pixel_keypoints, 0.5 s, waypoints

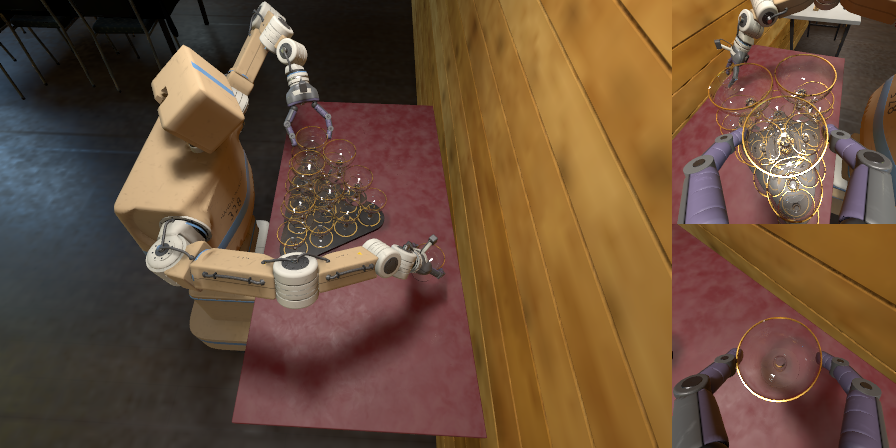R 278 107 1021, 53 7 84, 60 67 -44, 84, tips 0 -56 146, 0 45 147. L -70 -249 982, 22 96 14, -96 25 -16, 86, tips 0 53 146, 0 -50 146. Base. Camera 1009, 0 -55 -84

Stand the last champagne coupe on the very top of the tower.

R578553498581536495602568502t500518500i500478497 L465307500453377498496363502t500511500i500486500 B500500500
